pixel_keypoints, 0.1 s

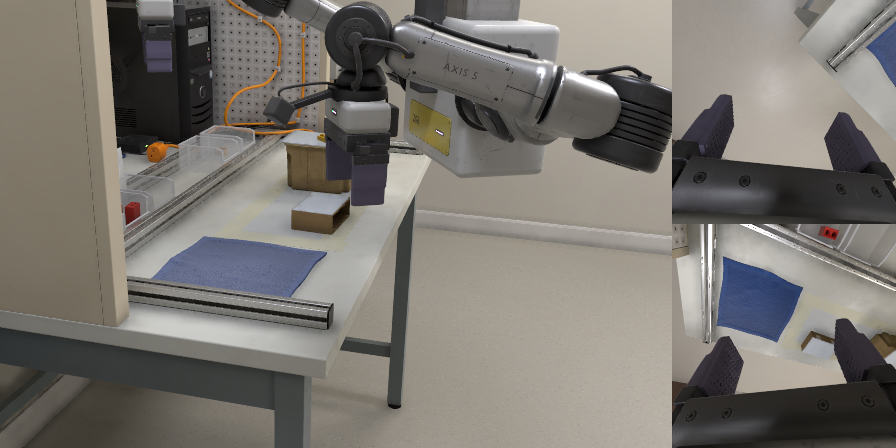R -300 -275 1236, -3 94 34, -28 -34 90, 94. L 22 -51 894, -3 94 34, -28 -34 90, 94. Base. Camera 521, 3 -94 -34

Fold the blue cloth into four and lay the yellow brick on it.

R324173515332288531325277499 L489297542475427519497451564 B500500500
